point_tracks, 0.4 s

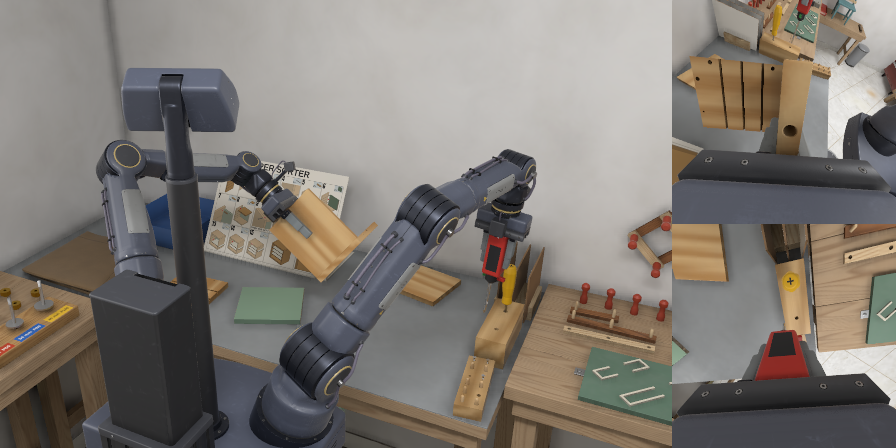R 359 79 1601, -8 88 47, 85 30 -42, 42. L -69 19 1765, 71 70 -5, -27 22 -94, 15. Base. Camera 1019, 0 -90 -43
0: (504.5, 210.7, 1.545)
1: (481.5, 253.6, 1.614)
2: (507.5, 262.5, 1.588)
10: (273.0, 196.7, 1.771)
11: (304.9, 232.1, 1.749)
12: (309.3, 229.0, 1.781)
base: (0.000, 0.000, 0.000)

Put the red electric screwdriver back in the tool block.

0: (508.4, 218.9, 1.549)
1: (491.4, 264.3, 1.612)
2: (514.1, 269.3, 1.591)
10: (287.4, 197.7, 1.731)
11: (312.6, 240.2, 1.736)
12: (317.6, 236.2, 1.749)
